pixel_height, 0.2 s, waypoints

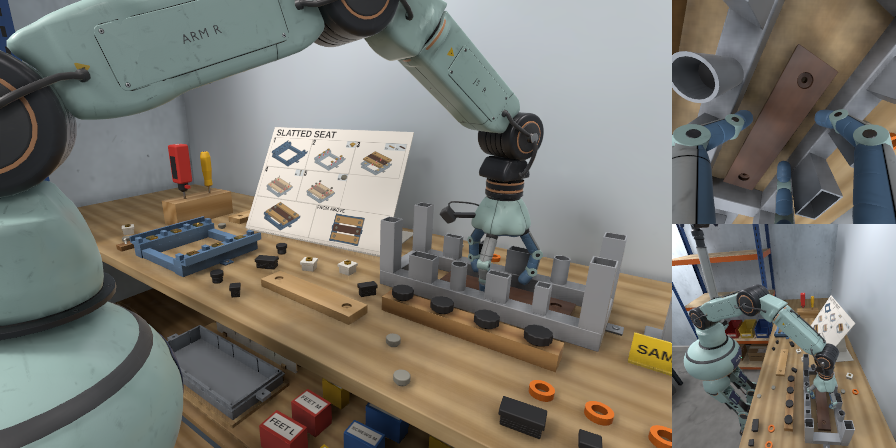R 283 319 677, 2 100 3, 63 -4 77, 80, tips 0 -48 146, 41 24 147, -41 24 147. Base. Camera 354, 0 30 95, 100 2 0

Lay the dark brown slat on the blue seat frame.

R493281023500500500501t500500500i500500500m500500500 B500500500
